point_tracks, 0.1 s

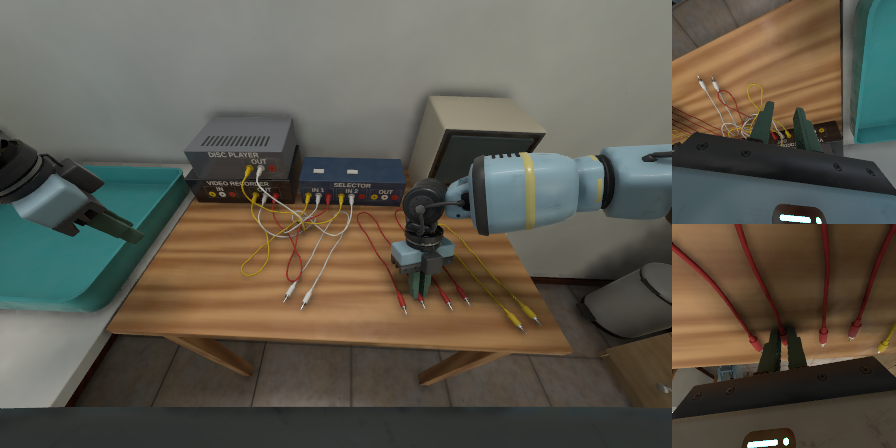R 181 146 491, 9 90 42, 98 -16 14, 11. L -337 10 360, 14 48 86, -82 -44 38, 28. Base. Head 0 49. Camera 480, 0 -66 -75
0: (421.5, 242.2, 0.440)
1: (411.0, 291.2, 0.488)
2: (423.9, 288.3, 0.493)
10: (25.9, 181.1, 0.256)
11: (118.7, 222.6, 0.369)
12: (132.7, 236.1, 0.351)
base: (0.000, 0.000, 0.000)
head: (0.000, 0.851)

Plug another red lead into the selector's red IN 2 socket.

0: (421.7, 243.3, 0.440)
1: (413.2, 291.7, 0.489)
2: (421.7, 289.8, 0.492)
10: (26.3, 180.8, 0.256)
11: (118.9, 222.4, 0.369)
12: (132.9, 235.9, 0.351)
